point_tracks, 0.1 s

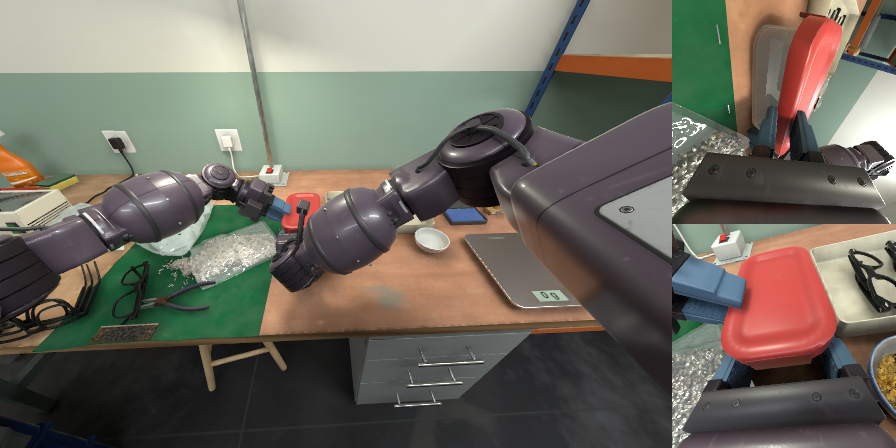R -89 29 588, -5 -31 95, 100 -4 4, 78. L -141 -31 604, 83 41 38, 55 -67 -50, 19. Camera 412, 0 -79 -62
0: (295.8, 254.5, 0.474)
1: (282.3, 235.0, 0.586)
2: (319.9, 233.5, 0.590)
10: (238.4, 191.2, 0.559)
11: (285.9, 206.5, 0.594)
12: (279.6, 216.6, 0.614)

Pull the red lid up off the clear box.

0: (295.9, 254.1, 0.475)
1: (284.8, 234.6, 0.587)
2: (317.7, 233.3, 0.590)
10: (237.8, 189.8, 0.557)
11: (284.1, 207.6, 0.596)
12: (280.9, 212.8, 0.606)
